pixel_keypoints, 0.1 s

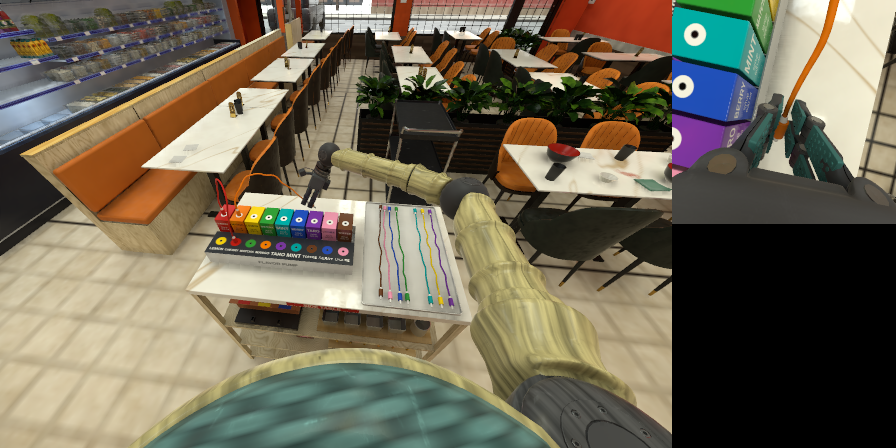R -119 -98 1010, -41 70 59, 15 -59 80, 14. Base. Head -11 46. Camera 1689, 0 -70 -72

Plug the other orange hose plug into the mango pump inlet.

R469421445460457466462453454 B500500500
